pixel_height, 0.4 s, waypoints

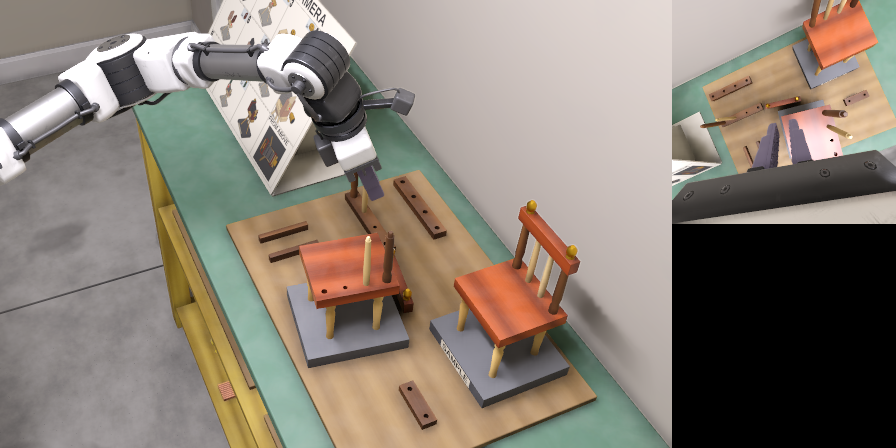R 65 772 870, 35 93 8, 22 0 -98, 16. Base. Camera 1020, 1 70 72, 100 -2 0

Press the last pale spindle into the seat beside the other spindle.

R365156174500477500505
